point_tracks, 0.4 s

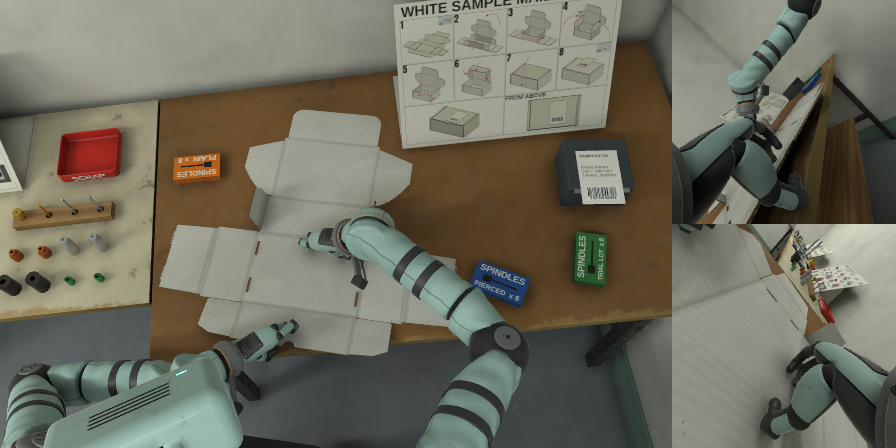R -17 56 1297, 11 29 95, -95 -26 19, 26, tips 13 13 90, 13 66 91, 5 37 62. L -93 215 1216, 43 11 89, -65 73 23, 25, tips 15 -13 90, 13 -65 91, 5 -36 62. Base. Camera 1189, -9 -43 -90
0: (318.0, 234.4, 1.183)
1: (337.4, 254.2, 1.293)
2: (315.6, 248.1, 1.301)
3: (0.013, 0.013, 0.090)
4: (0.013, 0.066, 0.091)
5: (0.005, 0.037, 0.062)
10: (249.2, 342.5, 1.109)
11: (277.1, 347.4, 1.221)
12: (292.6, 330.6, 1.211)
13: (0.015, -0.013, 0.090)
14: (0.013, -0.065, 0.091)
15: (0.005, -0.036, 0.062)
base: (0.000, 0.000, 0.000)

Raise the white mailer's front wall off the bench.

0: (318.9, 237.2, 1.192)
1: (337.4, 256.7, 1.302)
2: (317.0, 251.0, 1.310)
3: (0.017, 0.015, 0.092)
4: (0.014, 0.063, 0.092)
10: (252.0, 322.1, 1.099)
11: (277.3, 331.5, 1.212)
12: (293.7, 315.1, 1.204)
13: (0.013, -0.013, 0.090)
14: (0.013, -0.065, 0.092)
